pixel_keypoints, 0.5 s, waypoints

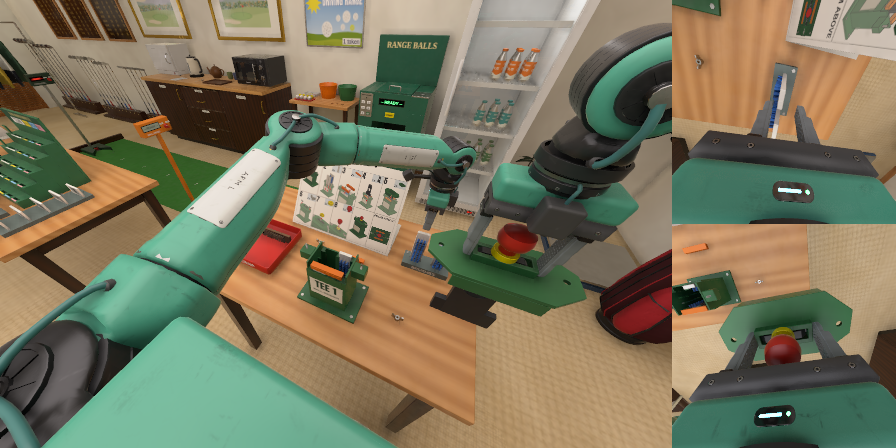R 238 43 316, 0 74 67, 90 29 -32, 80. L 275 -7 666, -1 74 67, 42 -61 67, 34. Base. Head 26 42. Camera 639, 0 -74 -67

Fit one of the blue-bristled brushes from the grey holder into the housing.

R725432495632529492704560501 L599464547588502541585518543 B500500500
